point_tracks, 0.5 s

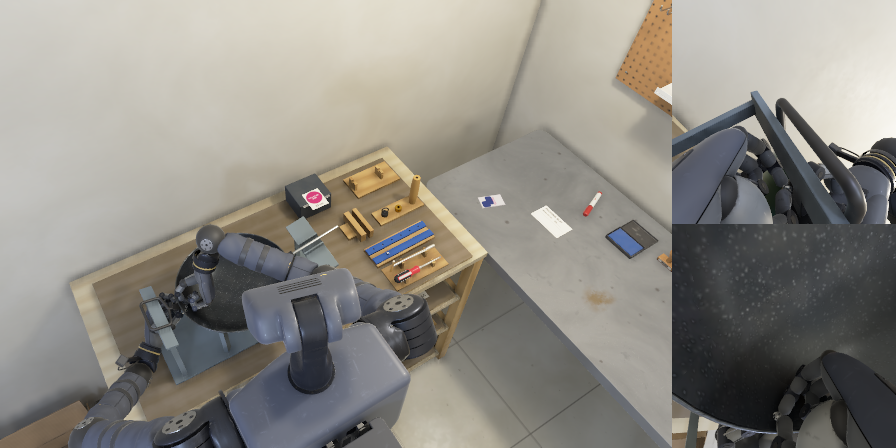R -413 212 1480, -81 57 15, 56 67 49, 0, tips 16 35 106, 20 51 108, 6 44 65, -10 42 59, -22 41 53. L -416 207 1486, 82 -57 2, 53 75 -40, 0, tips 17 -37 105, 19 -56 108, 7 -44 65, -10 -43 57, -22 -41 52. Base. Camera 1478, 2 -62 -78
0: (214.7, 277.5, 1.462)
1: (177.2, 300.4, 1.475)
2: (182.4, 304.9, 1.485)
3: (0.016, 0.035, 0.106)
4: (0.020, 0.051, 0.108)
5: (0.006, 0.044, 0.065)
6: (-0.010, 0.042, 0.059)
7: (-0.022, 0.041, 0.053)
10: (141.9, 326.1, 1.484)
11: (180.8, 303.5, 1.482)
12: (177.6, 297.5, 1.490)
13: (0.017, -0.037, 0.105)
14: (0.019, -0.056, 0.108)
15: (0.007, -0.044, 0.065)
16: (-0.010, -0.043, 0.057)
17: (-0.022, -0.041, 0.052)
base: (0.000, 0.000, 0.000)

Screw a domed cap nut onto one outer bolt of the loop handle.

0: (215.5, 276.9, 1.463)
1: (178.1, 300.4, 1.475)
2: (183.2, 302.8, 1.491)
6: (-0.011, 0.042, 0.059)
7: (-0.021, 0.042, 0.052)
10: (142.3, 326.2, 1.483)
11: (181.3, 303.6, 1.481)
12: (178.2, 297.6, 1.489)
13: (0.019, -0.039, 0.104)
14: (0.020, -0.051, 0.105)
17: (-0.022, -0.041, 0.053)
